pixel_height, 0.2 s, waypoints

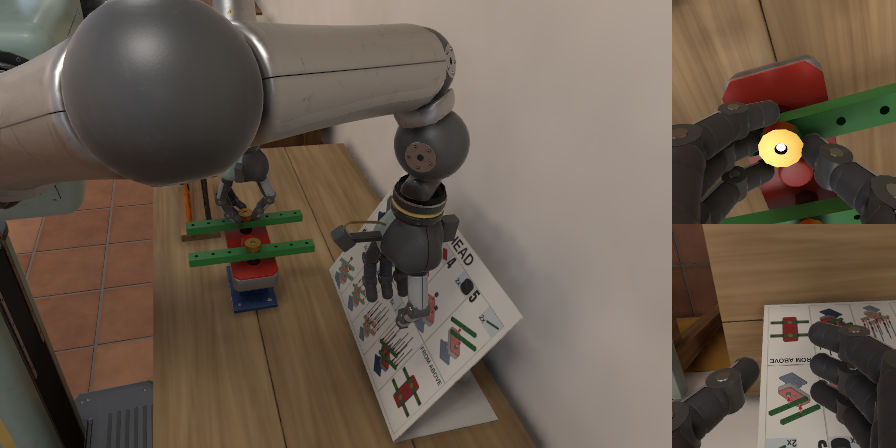R 114 459 460, -1 100 1, -30 -1 95, 34, tips 0 -26 145, 23 25 147, 0 26 147, -23 25 147. L -138 582 819, 0 100 0, 100 0 -5, 24, tips 0 20 144, 23 -12 145, 0 -22 147, -23 -13 145. Base. Camera 746, 4 59 81, 100 -8 0

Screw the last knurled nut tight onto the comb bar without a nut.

R395301288500500500501t500500500i500501500m500500500r500499500 L244210165500502500483t500468482i500512495m500522492r500512495 B500500500
